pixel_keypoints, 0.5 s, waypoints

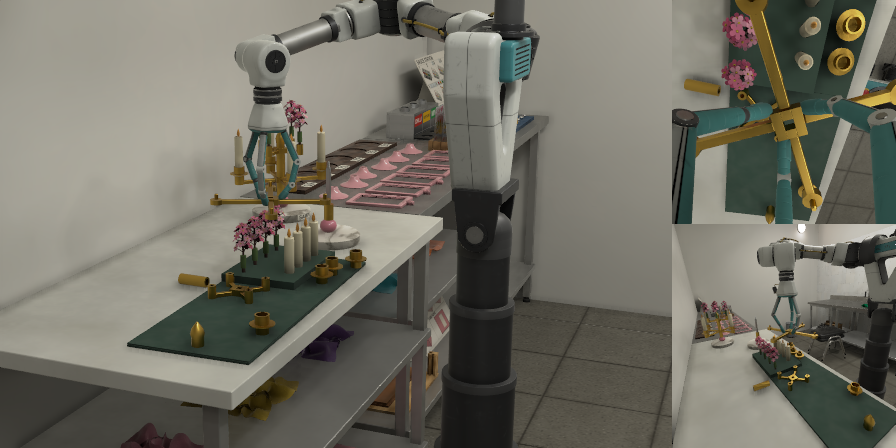R -143 -57 2209, -1 97 26, 75 18 -64, 35, tips 0 -20 199, 22 12 199, -22 13 199. Base. Camera 728, 0 -97 -26

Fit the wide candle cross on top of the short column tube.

R466331581460406578470410581t500509497i485493495m514493496 B500500500
